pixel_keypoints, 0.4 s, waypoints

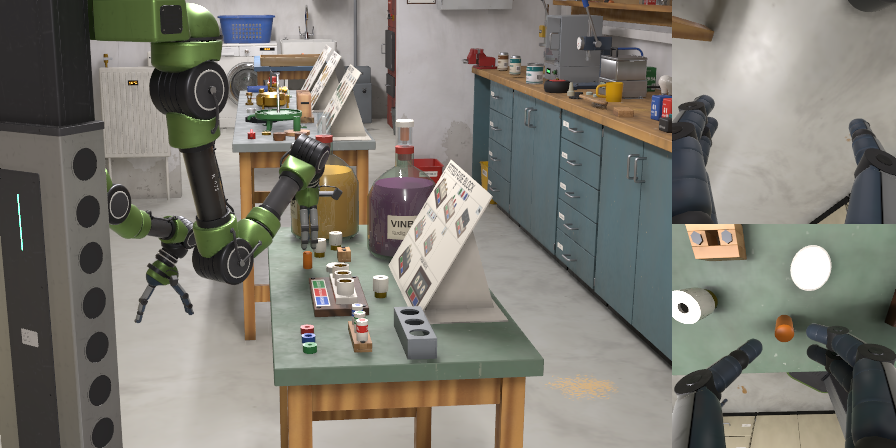R -70 38 2397, 1 97 24, 14 23 -96, 43, tips 0 -30 145, 12 30 146, -12 30 147. L -480 250 2744, 1 97 24, -87 12 -48, 126, tips 0 75 145, 12 -74 147, -12 -74 147. Base. Camera 1415, -1 -97 -24

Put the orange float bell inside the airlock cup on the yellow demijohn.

R470468503469535501472544505t500504500i500496500m500496500 B500500500
